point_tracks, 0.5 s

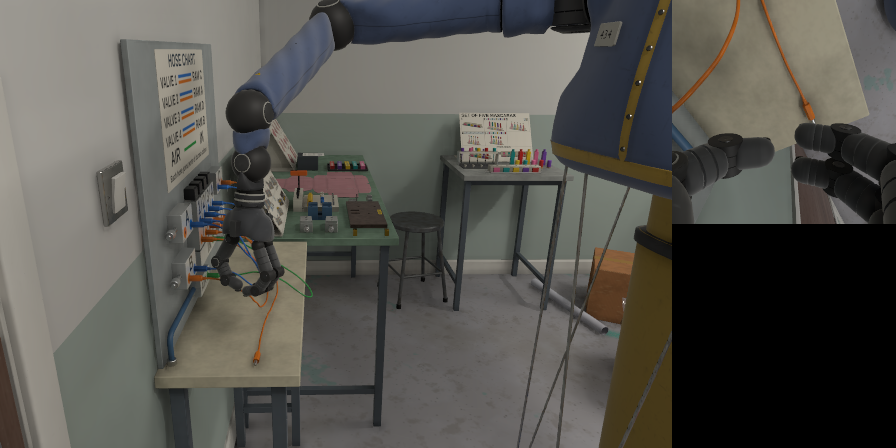R -187 138 1057, -8 98 18, 89 15 -43, 14, tips 0 -19 158, 15 18 160, -15 17 160. Base. Camera 606, 1 -95 -32
0: (246.6, 233.1, 1.035)
1: (236.9, 288.6, 1.064)
2: (250.5, 292.1, 1.049)
3: (0.000, -0.019, 0.158)
4: (0.015, 0.018, 0.160)
5: (-0.015, 0.017, 0.160)
base: (0.000, 0.000, 0.000)

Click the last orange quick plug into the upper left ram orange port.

0: (252.7, 273.4, 1.045)
1: (245.0, 329.6, 1.065)
2: (261.2, 330.4, 1.062)
5: (-0.015, 0.018, 0.160)
